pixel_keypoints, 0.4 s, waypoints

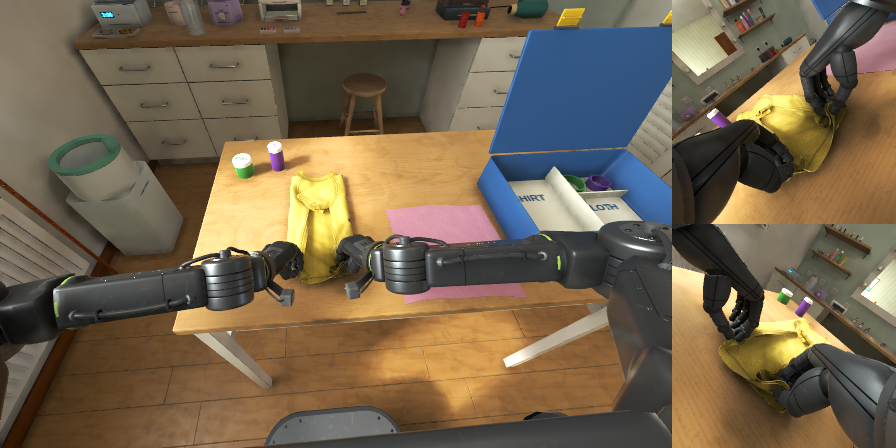R 21 91 599, -19 57 80, -41 -79 46, 0, tips 15 38 101, 18 50 105, 4 50 104, -11 47 102, -23 48 91. L -85 100 592, 18 55 81, -27 83 -50, 0, tips 14 -39 101, 18 -50 105, 4 -48 104, -11 -46 102, -23 -48 92. Base. Camera 541, 0 -62 -78

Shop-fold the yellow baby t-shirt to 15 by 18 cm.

R524519490512570491508558491t500512495i499489496m500495499r500499500l500498500 L439530490457580489462563494t501489495i500511496m500503499r500501500l500501500 B500500500
